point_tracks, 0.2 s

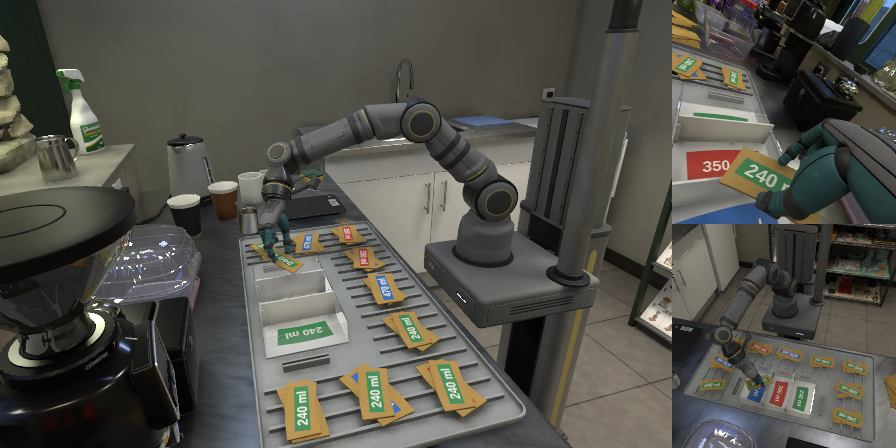R -117 62 884, 23 95 19, -48 29 -83, 21, tips 13 17 105, 12 64 105, 5 37 56. Base. Camera 509, -3 -92 -40
0: (264.6, 197.6, 0.861)
1: (285.3, 248.8, 0.901)
2: (273.8, 255.5, 0.867)
3: (0.013, 0.017, 0.105)
4: (0.012, 0.064, 0.105)
5: (0.005, 0.037, 0.056)
base: (0.000, 0.000, 0.000)

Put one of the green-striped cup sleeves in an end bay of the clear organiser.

0: (270.9, 207.9, 0.799)
1: (289.3, 261.5, 0.846)
2: (285.0, 267.2, 0.822)
3: (0.013, 0.020, 0.105)
4: (0.013, 0.061, 0.105)
